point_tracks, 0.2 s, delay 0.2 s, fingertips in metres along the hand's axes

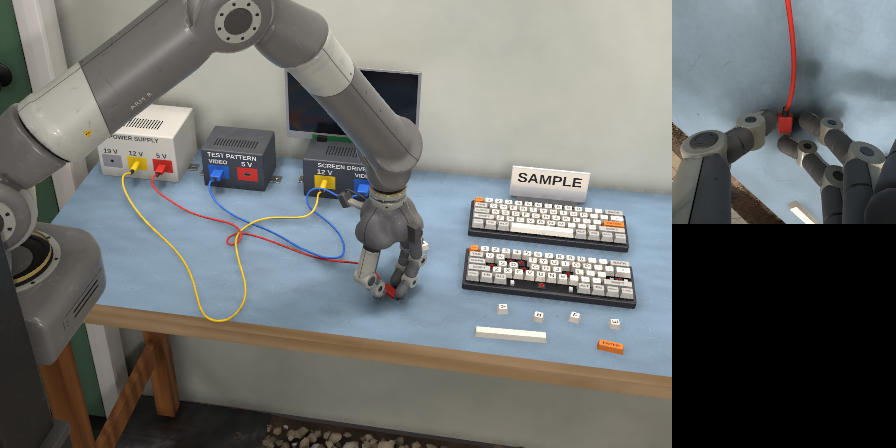R 87 102 1533, 2 81 59, 69 -44 58, 23, tips 0 -19 175, 30 121 160, 0 27 178, -30 4 174. Camera 1822, 0 -81 -58
0: (386.4, 225.9, 1.462)
1: (377.2, 287.4, 1.521)
2: (393.3, 275.8, 1.545)
3 thumb: (0.000, -0.019, 0.175)
4 index: (0.030, 0.121, 0.160)
5 middle: (0.000, 0.027, 0.178)
6 ring: (-0.030, 0.004, 0.174)

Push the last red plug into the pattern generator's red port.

0: (385.9, 227.8, 1.464)
1: (380.6, 286.0, 1.529)
2: (388.1, 280.5, 1.541)
3 thumb: (0.000, -0.003, 0.172)
5 middle: (0.000, 0.009, 0.172)
6 ring: (-0.030, 0.017, 0.181)
